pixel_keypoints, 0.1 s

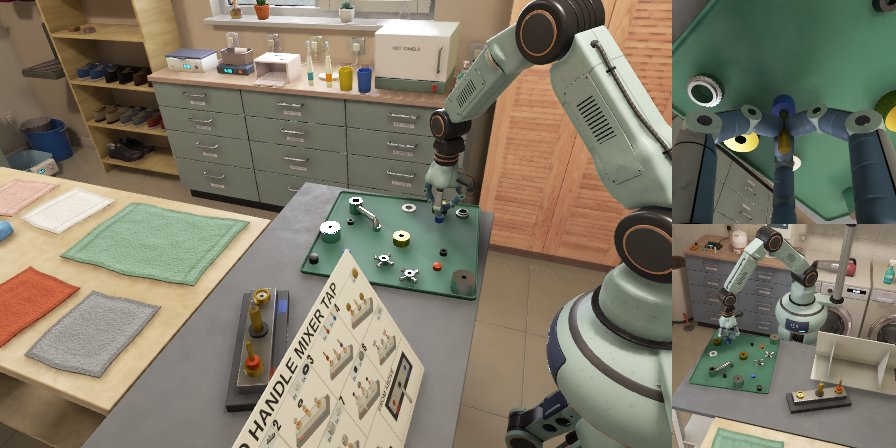R 282 -37 1193, 4 81 59, -99 10 -7, 4, tips 0 -10 132, 9 5 132, -9 5 132. Base. Camera 738, -5 -81 -59

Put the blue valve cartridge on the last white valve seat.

R595421474594479476588481476t500513491i482490484m518490484
